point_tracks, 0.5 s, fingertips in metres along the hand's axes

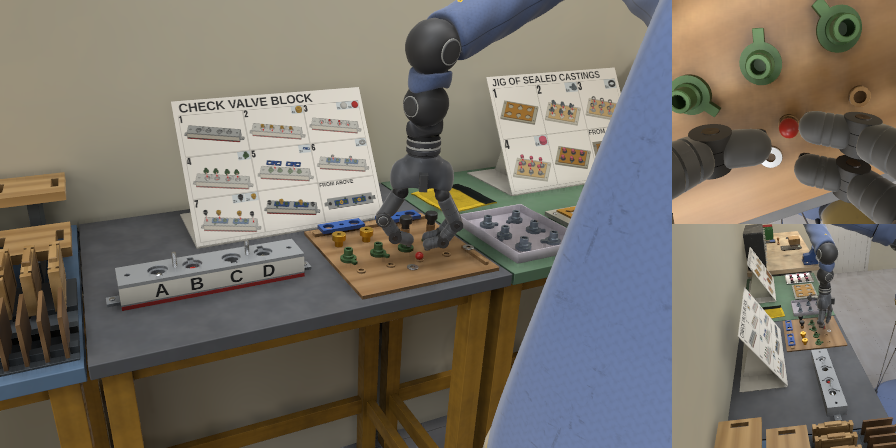R 153 38 1128, 0 92 40, 100 3 -7, 16, tips 0 -20 159, 15 19 160, -15 18 160. Camera 520, 0 -92 -39
0: (420.4, 182.8, 1.080)
1: (407.4, 243.1, 1.129)
2: (426.5, 243.6, 1.127)
3 thumb: (0.000, -0.020, 0.159)
4 index: (0.015, 0.019, 0.160)
5 middle: (-0.015, 0.018, 0.160)

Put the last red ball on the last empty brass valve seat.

0: (419.3, 198.6, 1.091)
1: (406.4, 257.8, 1.140)
2: (425.4, 258.4, 1.137)
4 index: (0.015, 0.018, 0.160)
